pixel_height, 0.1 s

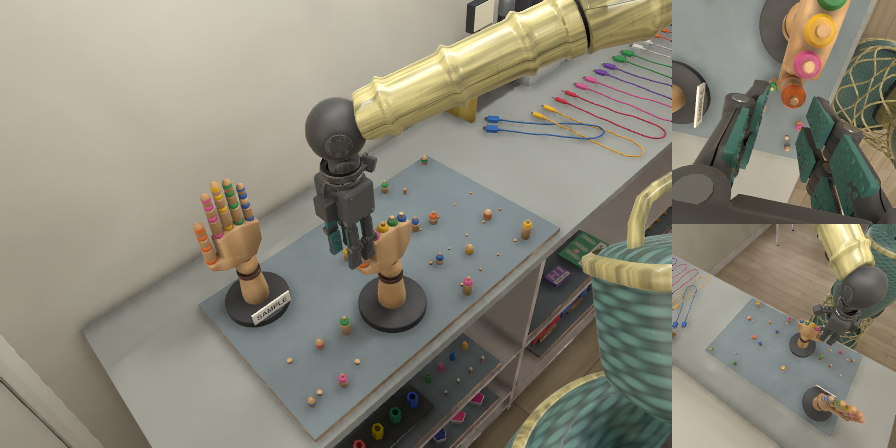R -43 650 625, 0 100 -1, 64 -1 -77, 36. Camera 892, -7 69 72, 99 11 0

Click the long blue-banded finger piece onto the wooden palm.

R340230264500500500500
